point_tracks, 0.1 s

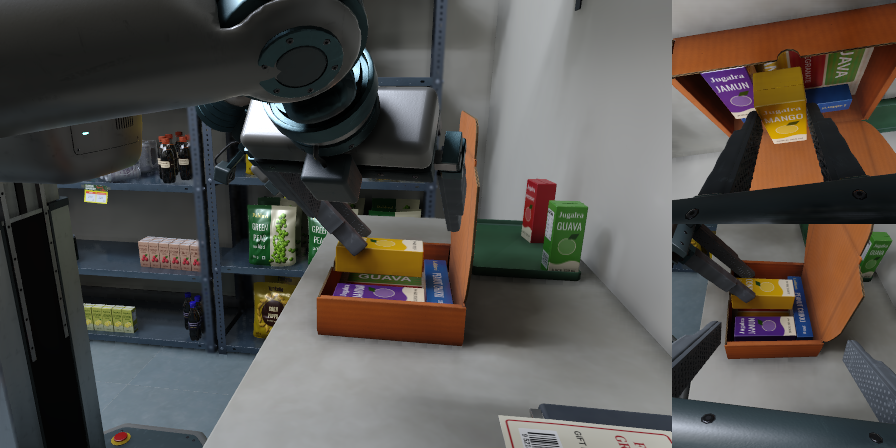R 42 -15 467, 27 34 90, 94 10 -32, 128. L 30 19 679, 68 72 10, 16 -28 95, 47. Base. Camera 1166, 0 -96 -28
0: (348.2, 146.7, 0.359)
1: (306.9, 201.3, 0.490)
2: (457.8, 214.7, 0.444)
10: (297.1, 173.2, 0.667)
11: (359.3, 229.6, 0.711)
12: (353.8, 244.1, 0.648)
base: (0.000, 0.000, 0.000)

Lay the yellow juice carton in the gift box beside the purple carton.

0: (348.4, 146.7, 0.359)
1: (307.0, 201.2, 0.490)
2: (457.8, 214.7, 0.444)
10: (304.4, 187.2, 0.671)
11: (360.7, 246.8, 0.716)
12: (355.7, 262.0, 0.655)
